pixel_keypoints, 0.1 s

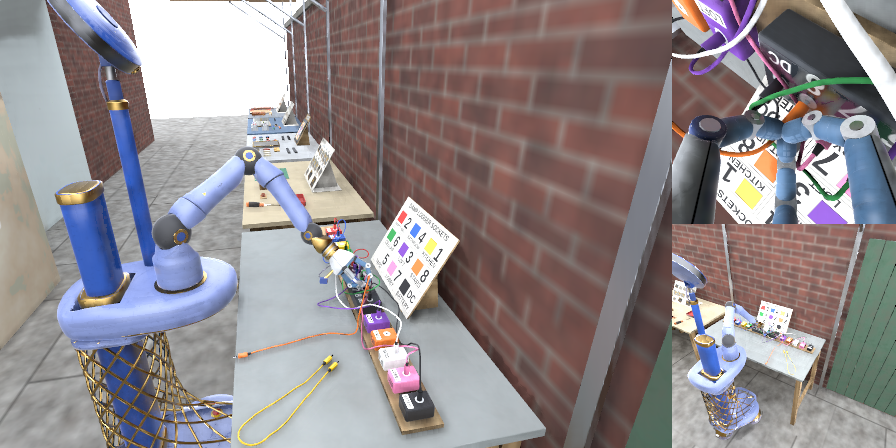R 102 201 1321, 73 67 -12, 22 -8 97, 0, tips 0 -8 134, 6 3 130, -6 6 134. Base. Camera 1618, -2 -92 -38

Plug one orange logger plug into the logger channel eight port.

R503556502528593498530590506t500515489i486492488m519486481 B500500500
